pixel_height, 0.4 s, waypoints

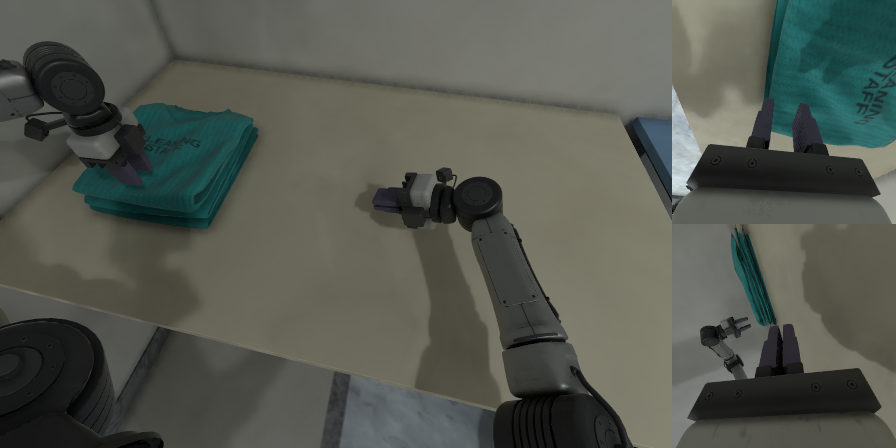R 90 457 386, -84 38 40, 34 93 -16, 4. L -366 394 399, 0 100 0, 14 0 99, 26. Base. Head 49 54. Camera 518, 0 81 58, 100 0 0

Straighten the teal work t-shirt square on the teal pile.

R381198060500500500503 L165182109500500500484 B500500500
